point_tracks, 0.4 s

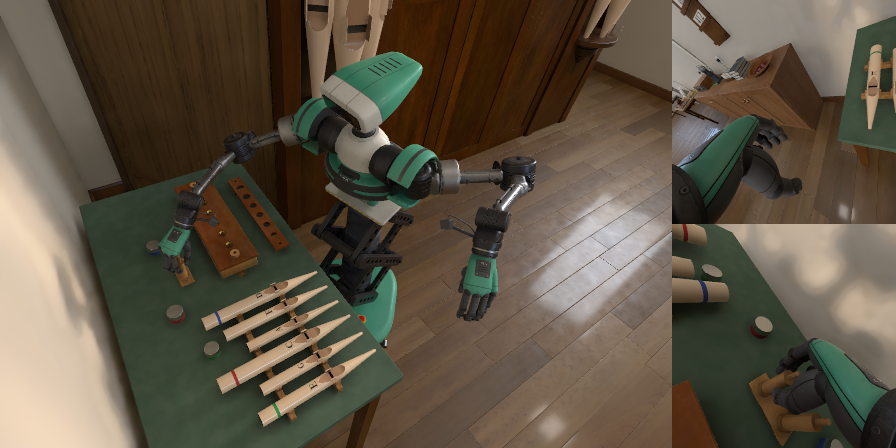R -500 136 1271, -8 74 67, -45 58 -69, 20, tips 15 29 124, 24 64 125, 6 65 125, -10 40 66, -21 39 59. L 316 194 984, -7 70 71, 21 -68 70, 62, tips 15 -9 125, 21 -85 126, 4 -86 125, -12 -86 122, -26 -84 111. Base. Camera 1093, 6 -71 -70
0: (173.5, 238.6, 1.190)
1: (185.1, 261.0, 1.285)
2: (176.3, 269.0, 1.257)
3: (0.015, 0.029, 0.124)
4: (0.024, 0.064, 0.125)
5: (0.006, 0.065, 0.125)
6: (-0.010, 0.040, 0.066)
7: (-0.021, 0.039, 0.059)
10: (476.7, 270.9, 0.899)
11: (460.8, 287.4, 1.012)
12: (461.2, 314.1, 0.955)
13: (0.015, -0.009, 0.125)
14: (0.021, -0.085, 0.126)
15: (0.004, -0.086, 0.125)
16: (-0.012, -0.086, 0.122)
17: (-0.026, -0.084, 0.111)
base: (0.000, 0.000, 0.000)

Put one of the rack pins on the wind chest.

0: (173.5, 238.6, 1.190)
1: (183.0, 263.0, 1.278)
2: (178.6, 267.0, 1.264)
3: (0.019, 0.064, 0.109)
4: (0.021, 0.045, 0.119)
5: (0.005, 0.047, 0.117)
6: (-0.010, 0.040, 0.063)
7: (-0.021, 0.039, 0.057)
13: (0.015, -0.008, 0.125)
14: (0.021, -0.084, 0.126)
17: (-0.027, -0.087, 0.109)
